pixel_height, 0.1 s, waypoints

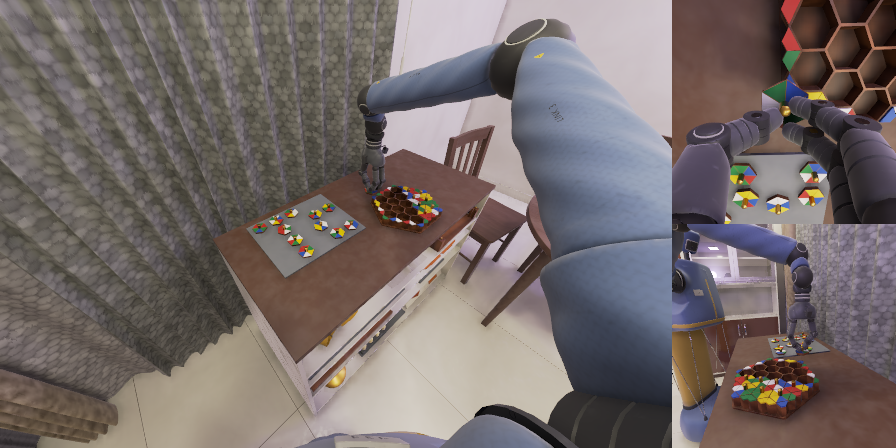R 145 561 856, 1 100 -3, 59 -3 -81, 2, tips 0 -12 176, 15 14 178, -15 9 176. Base. Head -10 42. Camera 662, 0 67 74, 100 0 0

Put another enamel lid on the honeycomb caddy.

R385181101501458499498t500504498i500493497m500500500 B500500500 E504499
